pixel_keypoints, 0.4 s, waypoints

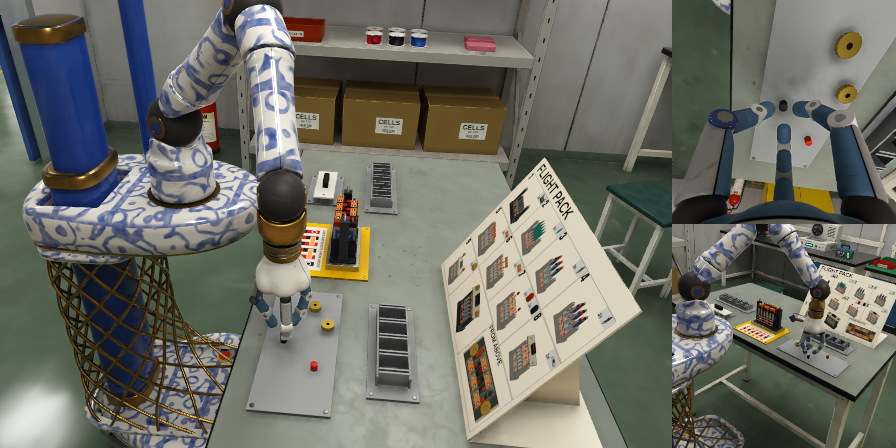R -90 172 885, -4 85 53, 94 21 -26, 24, tips 0 -20 147, 17 10 147, -18 10 147. Base. Camera 658, 4 -85 -53

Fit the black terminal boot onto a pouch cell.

R446583514437659512457668513t500501500i499500500m501500500 B500500500
